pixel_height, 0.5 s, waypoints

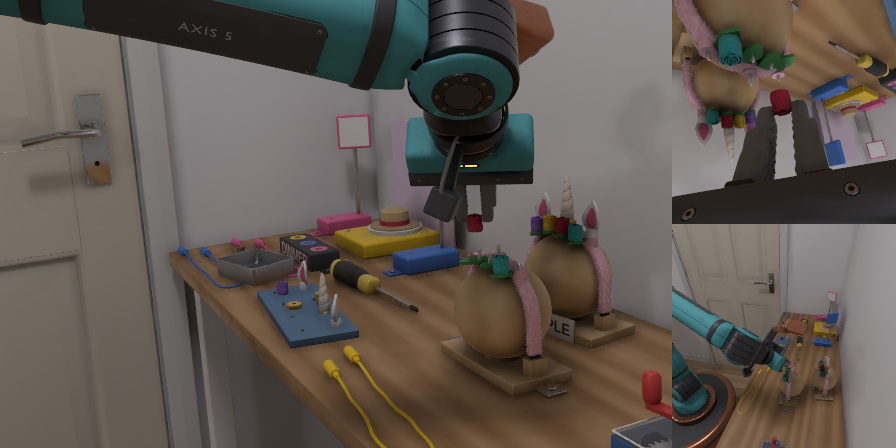R 128 180 809, 14 71 69, -98 -1 20, 14. Base. Camera 352, -1 23 97, 100 6 0

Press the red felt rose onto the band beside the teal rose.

R489219163500500500486 B500500500
